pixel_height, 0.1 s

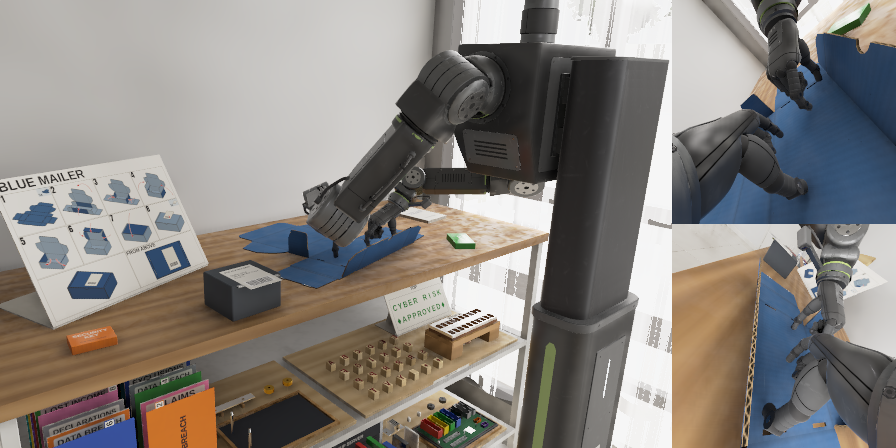R 133 470 1451, -6 100 -3, -90 -7 -44, 41, tips 13 3 98, 13 77 99, 5 37 62, -8 34 55, -18 33 50. L 23 466 1411, 5 99 15, -35 16 -92, 43, tips 12 -3 105, 13 -81 105, 5 -37 63, -8 -34 55, -17 -33 50. Base. Camera 487, 1 27 96, 100 -2 0

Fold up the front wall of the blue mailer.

R380244017500500500501t500500499i500500500m500500500r500500500l500500500 L340247020500500500507t500508499i500500500m500500500r500500500l499500500 B500500500
